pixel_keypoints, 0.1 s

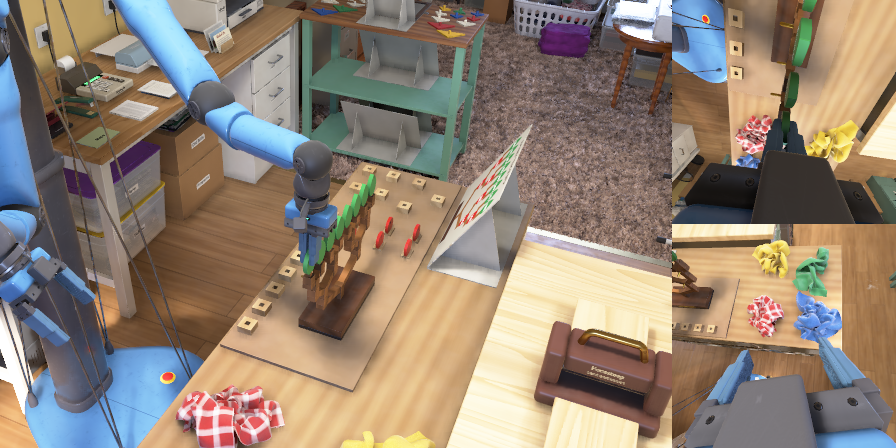R -451 158 1227, 60 70 39, -14 58 -80, 94. L -54 67 1474, -5 84 54, 92 25 -31, 9. Base. Camera 1204, 3 -81 -59

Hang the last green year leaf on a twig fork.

R184566500 L472484498476558501467554499 B500500500
